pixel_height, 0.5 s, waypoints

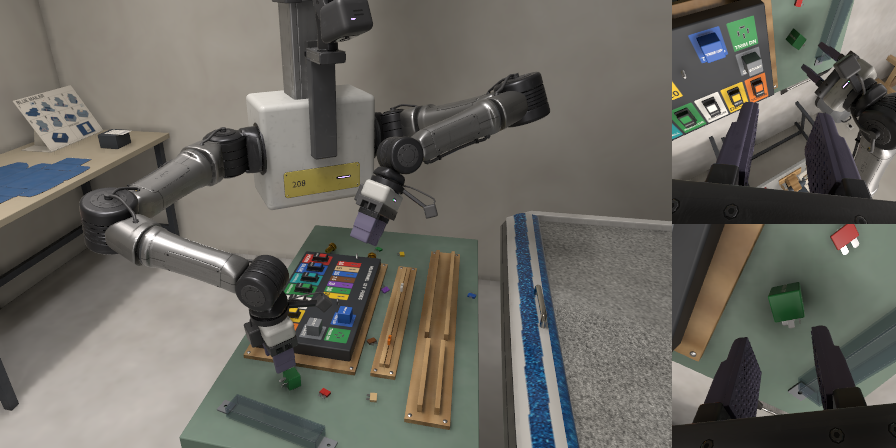R -122 636 741, 9 99 9, 47 4 -88, 42. L 47 460 882, -41 83 -38, -40 -54 -74, 39. Base. Camera 705, -1 44 90, 100 2 0

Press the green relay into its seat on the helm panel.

R283363048499500499500 L364236244500500500500 B500500500
